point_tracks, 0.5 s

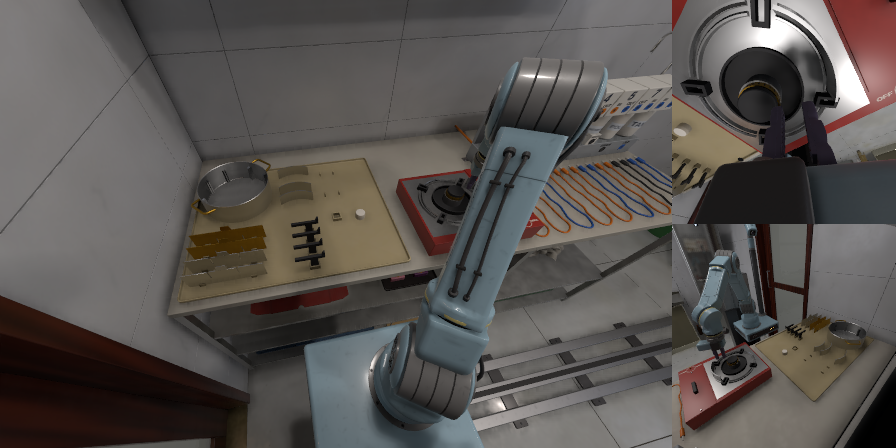R 409 -117 745, 3 55 84, 96 21 -17, 19. Base. Head -12 51. Camera 648, 0 -64 -77
0: (490.9, 152.9, 0.644)
1: (464.2, 182.9, 0.748)
2: (477.9, 185.3, 0.741)
base: (0.000, 0.000, 0.000)
head: (-0.208, 0.882)

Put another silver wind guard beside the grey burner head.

0: (442.9, 146.6, 0.655)
1: (423.3, 176.7, 0.760)
2: (436.0, 181.0, 0.749)
